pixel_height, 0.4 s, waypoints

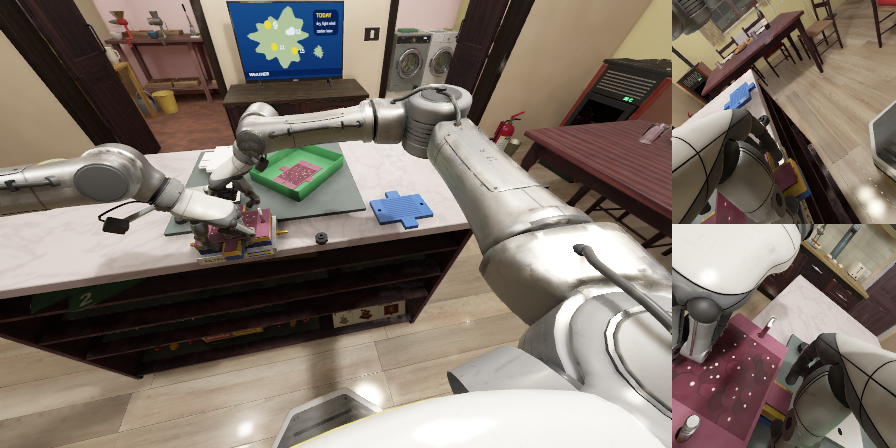R -261 402 447, 1 100 0, -98 1 -19, 28, tips 15 20 122, 17 82 123, 7 47 80, -11 43 71. L -236 401 315, 1 100 0, -98 1 -18, 28, tips 15 -20 123, 17 -81 123, 7 -47 80, -11 -43 71. Base. Head -19 46. Camera 465, 0 72 70, 100 0 0

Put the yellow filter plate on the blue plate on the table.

R238211050500501500485t502511500i501490501m500500500r500500500 L232250050500501500492t501495499i500505500m500500500r500500500 B500500500 E500500
